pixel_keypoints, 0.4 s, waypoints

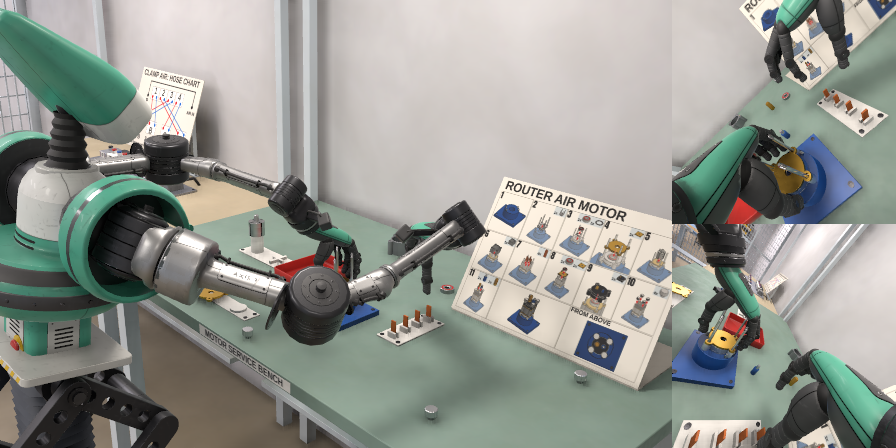R 160 88 1513, -10 78 62, -27 -62 74, 80, tips 15 -12 123, 21 60 125, 4 106 125, -13 107 122, -28 103 103. L 0 112 1569, -1 94 35, -82 19 -54, 65, tips 15 -7 124, 21 -87 125, 4 -87 125, -12 -88 122, -28 -86 110. Base. Camera 722, 1 -94 -34

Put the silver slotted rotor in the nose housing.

R589494500589590498569539501t500500500i500500501m500500500l500502500 L500431479480524478517509480t500501500i500499500m500499500r500499500l500497499 B500500500
